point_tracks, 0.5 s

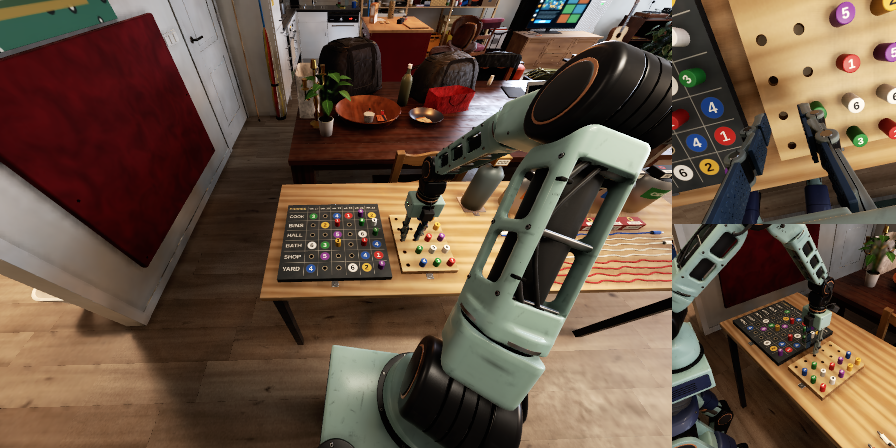R 265 38 794, 0 65 76, 100 -2 2, 36. Base. Camera 1535, 0 -64 -77
0: (419.7, 210.4, 0.702)
1: (401.9, 233.9, 0.793)
2: (417.5, 233.6, 0.795)
base: (0.000, 0.000, 0.000)

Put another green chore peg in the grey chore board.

0: (430.4, 223.9, 0.724)
1: (412.1, 245.4, 0.814)
2: (427.3, 245.0, 0.815)
